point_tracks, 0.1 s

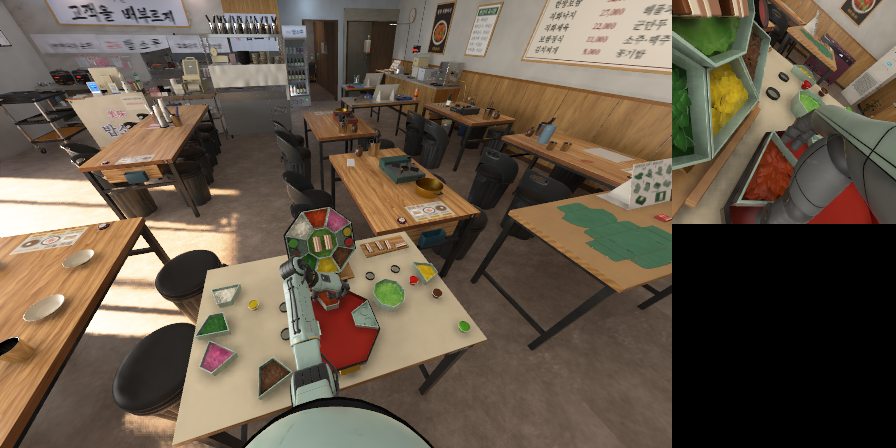R -28 296 935, 1 77 64, 97 -16 19, 101, tips 19 -3 149, 31 117 150, 9 115 149, -13 49 79. Base. Head 1 40. Camera 1684, 0 -77 -64
0: (327.5, 276.2, 0.858)
1: (314.0, 297.1, 0.923)
2: (342.2, 290.6, 0.946)
3: (0.019, -0.003, 0.149)
4: (0.031, 0.117, 0.150)
5: (0.009, 0.115, 0.149)
6: (-0.013, 0.049, 0.079)
base: (0.000, 0.000, 0.000)
head: (0.019, 0.698)

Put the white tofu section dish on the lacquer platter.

0: (325.9, 273.3, 0.846)
1: (312.2, 295.0, 0.911)
2: (341.2, 287.9, 0.935)
3: (0.019, -0.005, 0.149)
5: (0.009, 0.117, 0.149)
head: (0.019, 0.701)
